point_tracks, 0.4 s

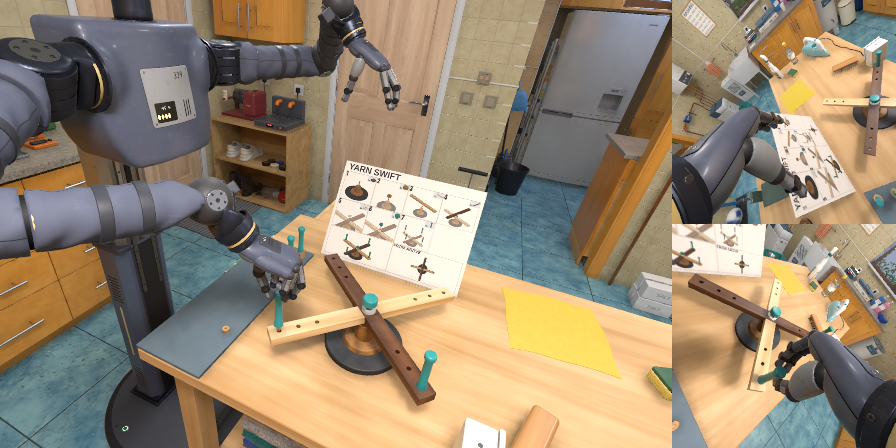R -106 127 668, -8 86 50, 99 1 14, 13, tips 15 32 124, 24 60 126, 6 59 125, -10 43 56, -22 42 51. L 77 -297 874, -9 86 50, -91 -27 30, 96, tips 15 12 123, 21 -106 124, 4 -106 125, -13 -107 122, -28 -104 102. Base. Camera 648, 8 -86 -50
0: (277.8, 237.1, 0.608)
1: (268.8, 292.0, 0.666)
2: (286.6, 291.7, 0.670)
3: (0.015, 0.032, 0.124)
4: (0.024, 0.060, 0.126)
5: (0.006, 0.059, 0.125)
6: (-0.010, 0.043, 0.056)
7: (-0.022, 0.042, 0.051)
10: (373.8, 45.3, 0.815)
11: (344.8, 96.4, 0.892)
12: (390.0, 104.1, 0.856)
13: (0.015, 0.012, 0.123)
14: (0.021, -0.106, 0.124)
15: (0.004, -0.106, 0.125)
16: (-0.013, -0.107, 0.122)
17: (-0.028, -0.104, 0.102)
base: (0.000, 0.000, 0.000)

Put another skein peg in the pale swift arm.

0: (278.8, 237.5, 0.607)
1: (273.1, 292.4, 0.665)
2: (284.1, 292.3, 0.668)
3: (0.017, 0.048, 0.119)
4: (0.022, 0.050, 0.122)
5: (0.006, 0.052, 0.122)
10: (373.9, 45.3, 0.815)
11: (344.9, 96.5, 0.892)
12: (390.1, 104.2, 0.857)
